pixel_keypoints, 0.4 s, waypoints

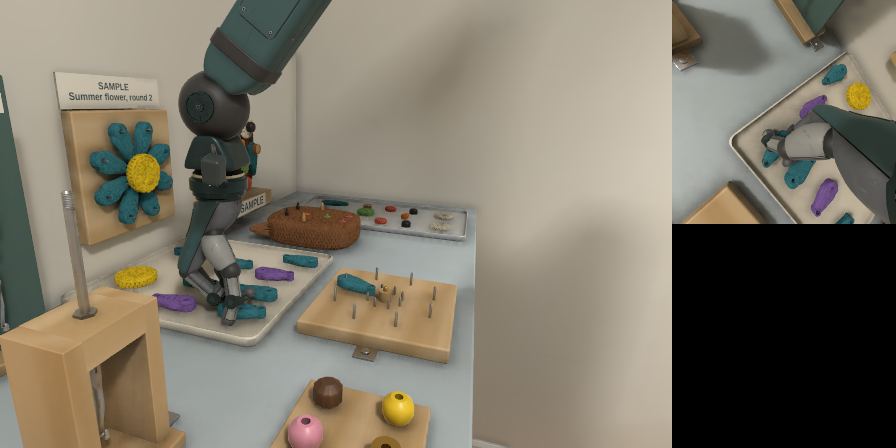R -110 100 513, 57 81 16, -81 52 26, 0, tips 47 55 113, 21 42 63, 5 39 109. Base. Camera 259, 3 -96 -29

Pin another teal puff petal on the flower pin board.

R348489493416601493404613493t496503500i500499501m500500500 B500500500
